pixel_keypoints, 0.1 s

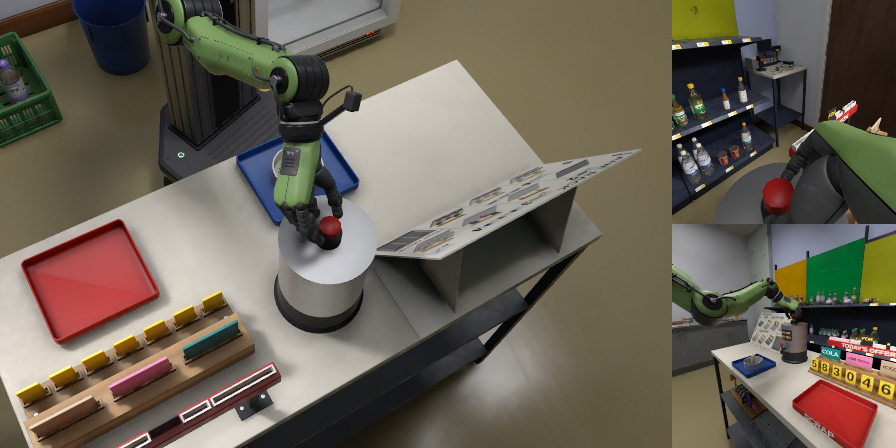R -13 1 1074, 41 65 64, -49 75 -45, 23, tips 15 20 124, 15 74 125, 6 43 74, -10 40 66. Base. Camera 2058, 9 -47 -88

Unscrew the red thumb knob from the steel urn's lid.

R456417500497487498485513501t500504500i500494500m500500500r500500500
